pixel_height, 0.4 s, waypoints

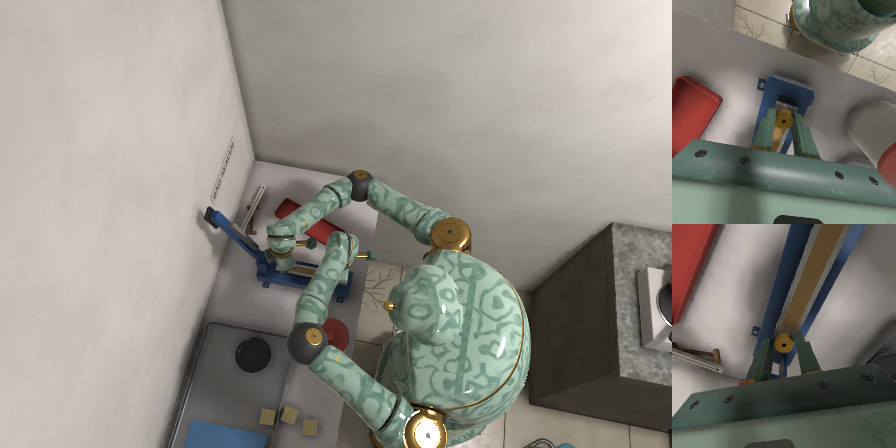R -129 1407 563, -7 100 1, 38 4 -93, 30. L 45 1407 528, 0 100 0, -10 0 -99, 24. Base. Camera 1494, 2 90 44, 100 -2 0

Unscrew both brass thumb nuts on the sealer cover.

R280263086505416499470 L338274087500416500476 B500500500
